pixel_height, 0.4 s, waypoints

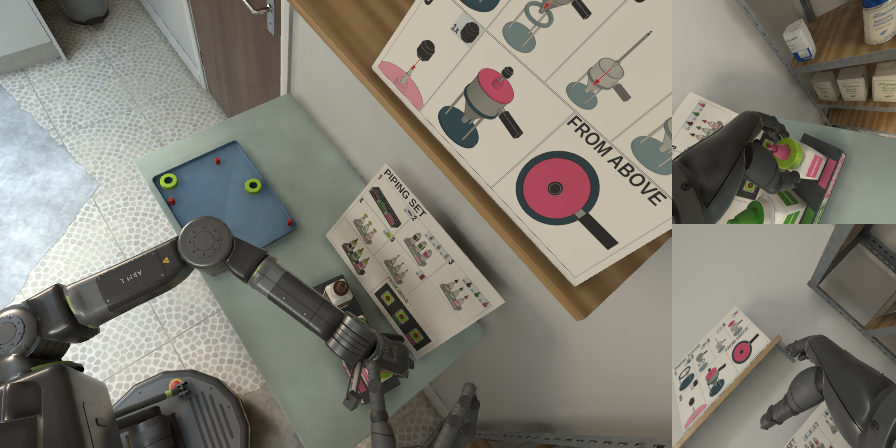R 170 514 42, 21 -11 97, 94 -26 -23, 96, tips 15 -12 123, 21 106 124, 4 106 125, -13 107 122, -28 104 102. L 220 917 106, 0 100 0, -99 0 12, 53, tips 15 -13 124, 24 -80 125, 6 -80 125, -10 -41 64, -22 -40 57. Base. Camera 1067, 11 89 44, 99 -13 0

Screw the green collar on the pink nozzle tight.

R419382553500500500500 L381367150500403500501t500500500m499500500r500500502l500500502 B500500500
